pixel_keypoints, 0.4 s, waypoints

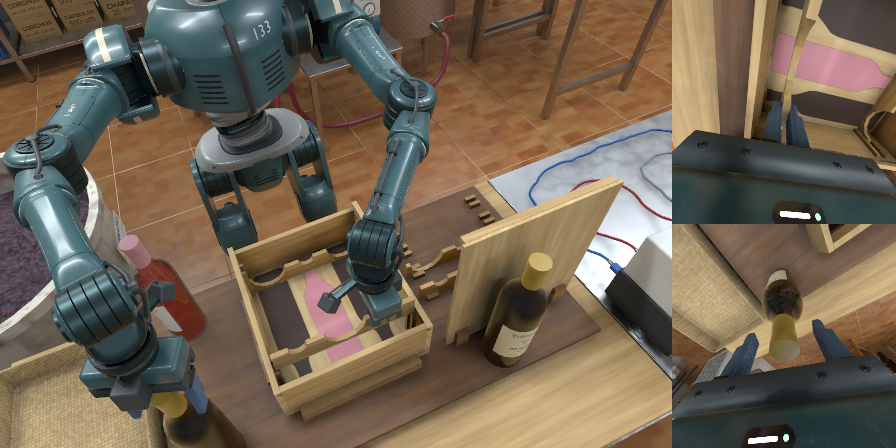R -220 237 595, 9 73 67, 99 -9 -4, 76. L 67 163 802, 7 65 76, -38 -69 62, 8. Base. Camera 876, -9 -63 -77

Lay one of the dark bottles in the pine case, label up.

R298697508315772506353767509 L535609555534651546539664553 B500500500
